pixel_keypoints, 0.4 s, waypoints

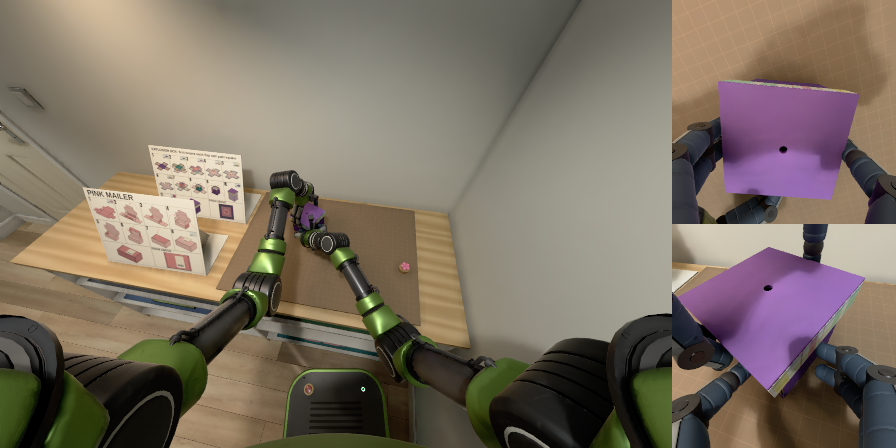R -104 25 931, -14 -21 97, 98 -14 11, 60, tips 0 -39 145, 12 38 147, -12 38 147. L -119 -40 925, 1 61 79, 57 -65 50, 102, tips 0 59 145, 12 -59 147, -12 -59 147. Base. Head 0 52. Camera 807, 0 -62 -79

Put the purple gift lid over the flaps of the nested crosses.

R476521495464512494485507496t500500500i500500500m500501500 L467454510478474505462497514t500491501i500508501m500509501 B500500500
